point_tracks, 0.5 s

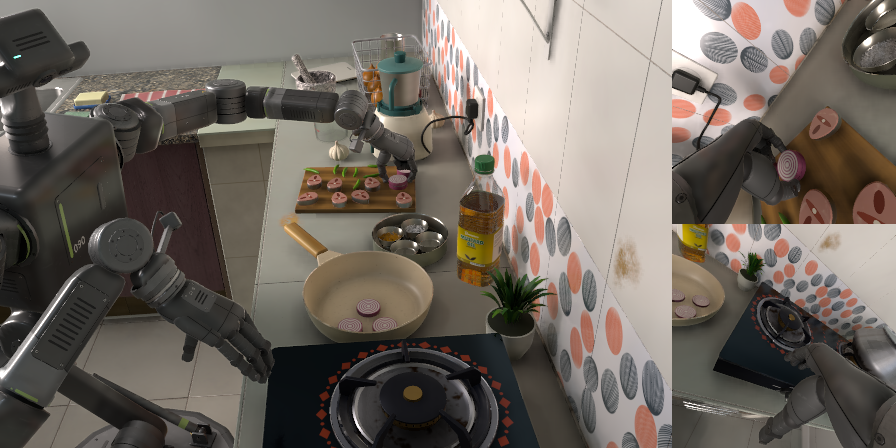R -154 189 920, 6 84 54, 98 6 -20, 96, tips 15 -12 123, 21 106 124, 4 106 125, -13 107 122, -28 104 102. L 155 -114 1624, 9 71 70, -99 -1 15, 28, tips 15 -16 125, 15 -74 125, 7 -44 73, -10 -40 65, -21 -39 59. Base. Camera 1631, -7 -84 -54
0: (211.5, 290.9, 0.855)
1: (187.4, 353.5, 0.932)
2: (265.2, 361.7, 0.908)
3: (0.015, -0.012, 0.123)
4: (0.021, 0.106, 0.124)
5: (0.004, 0.106, 0.125)
6: (-0.013, 0.107, 0.122)
7: (-0.028, 0.104, 0.102)
10: (396.2, 138.5, 1.540)
11: (387.9, 176.9, 1.627)
12: (407.2, 177.0, 1.620)
13: (0.015, -0.016, 0.125)
14: (0.015, -0.074, 0.125)
15: (0.007, -0.044, 0.073)
16: (-0.010, -0.040, 0.065)
17: (-0.021, -0.039, 0.059)
base: (0.000, 0.000, 0.000)

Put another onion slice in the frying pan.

0: (211.3, 290.9, 0.855)
1: (187.2, 353.6, 0.931)
2: (265.0, 361.7, 0.908)
10: (395.7, 126.9, 1.524)
11: (390.6, 166.3, 1.610)
12: (403.6, 166.3, 1.606)
13: (0.016, -0.021, 0.123)
14: (0.016, -0.070, 0.125)
15: (0.007, -0.044, 0.071)
16: (-0.010, -0.041, 0.062)
17: (-0.021, -0.039, 0.056)
